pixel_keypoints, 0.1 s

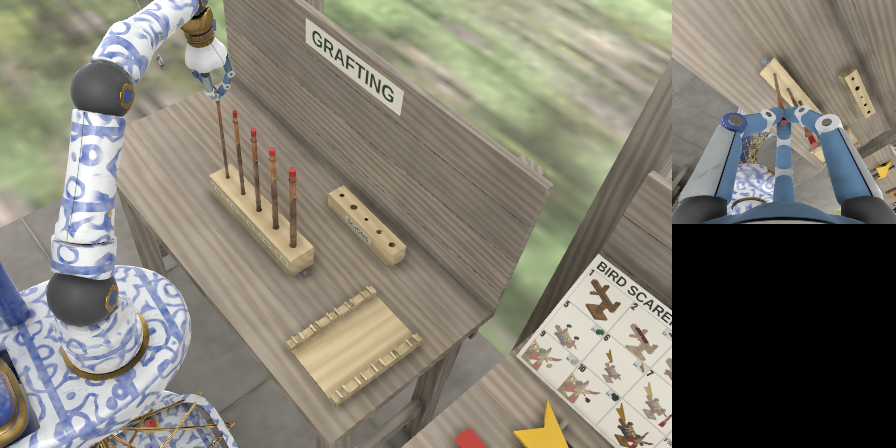R -270 -299 1451, 7 57 82, 85 40 -35, 2, tips 0 -9 145, 7 4 146, -8 5 145. Base. Camera 2067, 4 -63 -78

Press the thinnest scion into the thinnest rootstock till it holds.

R368240500375299501387305499t500518490i478488483m521486484 B500500500
